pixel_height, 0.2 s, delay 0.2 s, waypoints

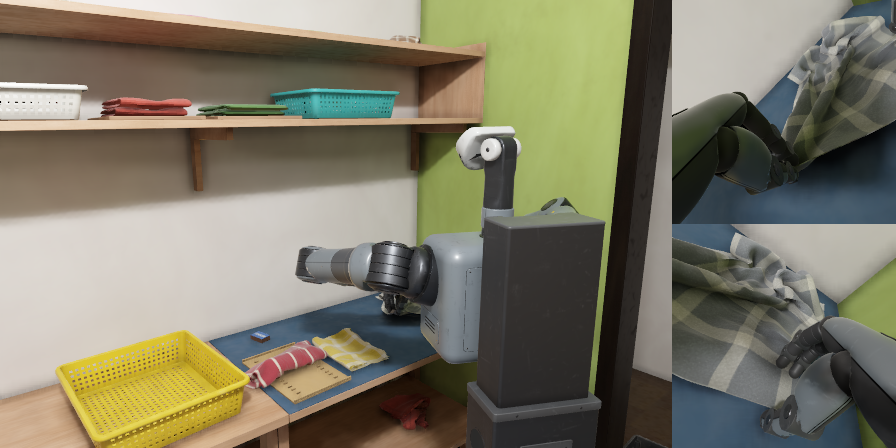R 381 646 1646, 0 100 1, -39 -1 92, 48, tips 17 14 124, 26 79 124, 6 78 124, -15 79 121. L 196 603 1520, -6 99 12, 38 14 -91, 0, tips 15 -37 125, 24 -50 125, 6 -49 125, -13 -47 121. Base. Camera 663, 0 20 98, 100 2 0

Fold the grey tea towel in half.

R442306011501500500478t500506500i500491500m500492500r500490500 L396307058500501500501t504478492i499513495m500506497r500500500 B500500500
